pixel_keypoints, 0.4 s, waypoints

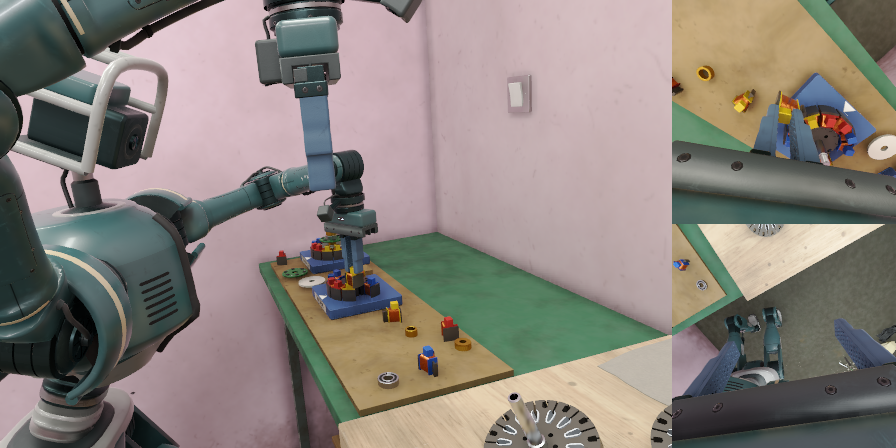R -14 -53 470, 10 97 23, 3 23 -97, 110. L 37 88 1064, 10 97 23, -69 -10 72, 14. Base. Camera 465, -10 -97 -23

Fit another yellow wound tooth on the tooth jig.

R470208500 L516463541518542538523545544 B500500500
